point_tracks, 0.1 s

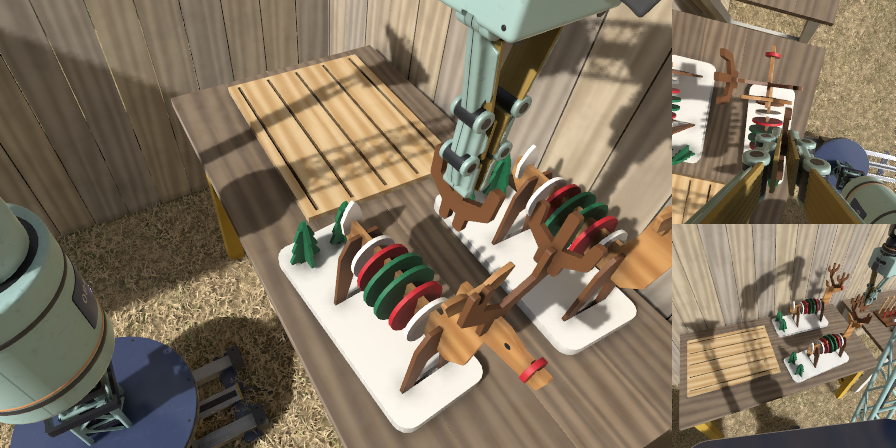R 132 -55 477, -4 66 75, -84 39 -39, 7. Base. Camera 875, 1 -65 -76
0: (506.7, 55.8, 0.387)
1: (478.6, 162.7, 0.483)
2: (458.8, 172.0, 0.472)
base: (0.000, 0.000, 0.000)

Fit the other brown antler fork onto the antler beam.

0: (545.7, 81.3, 0.359)
1: (505.7, 192.3, 0.452)
2: (490.4, 200.1, 0.444)
